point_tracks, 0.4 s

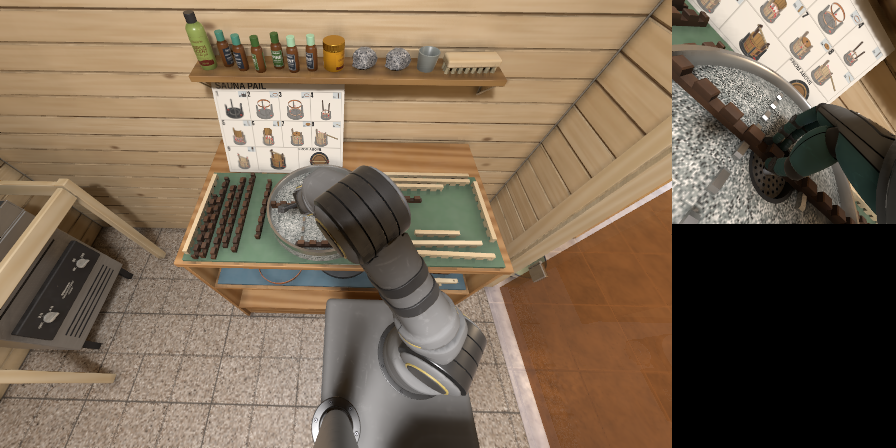R -64 -66 801, 2 46 89, 5 -89 46, 19, tips 12 23 105, 20 56 106, 6 55 106. Base. Head 2 58. Camera 719, 0 -53 -85
0: (310.5, 178.3, 0.694)
1: (314.0, 207.2, 0.792)
2: (315.1, 196.5, 0.810)
3: (0.012, 0.023, 0.105)
4: (0.020, 0.056, 0.106)
5: (0.006, 0.055, 0.106)
base: (0.000, 0.000, 0.000)
head: (0.032, 1.018)

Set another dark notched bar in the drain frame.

0: (309.0, 174.6, 0.682)
1: (312.8, 204.5, 0.779)
2: (313.7, 193.8, 0.797)
3: (0.012, 0.024, 0.105)
5: (0.006, 0.054, 0.106)
